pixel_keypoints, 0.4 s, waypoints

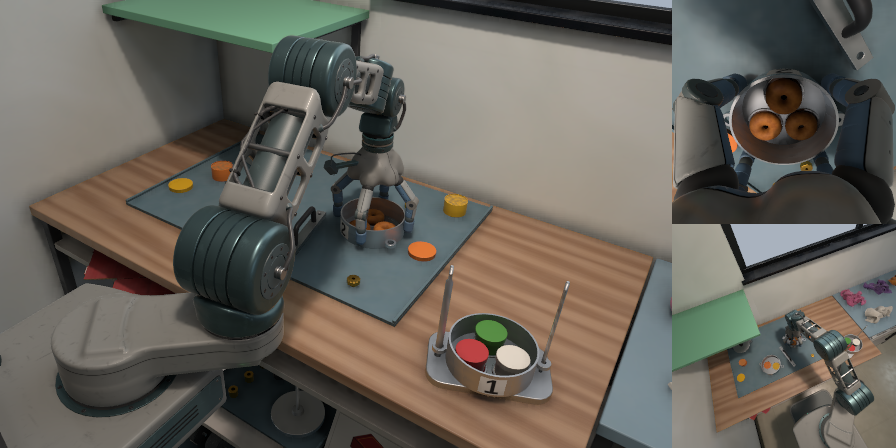R 75 -14 1165, -2 84 55, 35 -51 79, 129, tips 0 -74 158, 74 0 158, 0 74 157, -74 0 158. Base. Camera 667, 2 -84 -55

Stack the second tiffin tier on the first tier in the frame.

R539407497526510504545463491t500523500i464500498m500463498r536500498
